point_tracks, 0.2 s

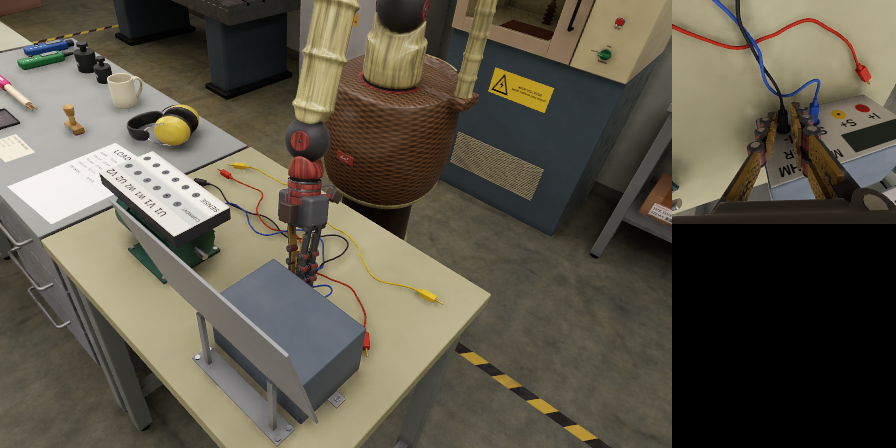R -74 113 939, -8 96 27, 73 24 -64, 19. Camera 757, 7 -76 -65
0: (301.0, 221.7, 0.907)
1: (290.6, 277.0, 0.952)
2: (304.0, 283.3, 0.927)

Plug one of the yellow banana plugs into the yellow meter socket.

0: (301.3, 214.7, 0.902)
1: (289.0, 269.8, 0.950)
2: (306.2, 277.7, 0.918)
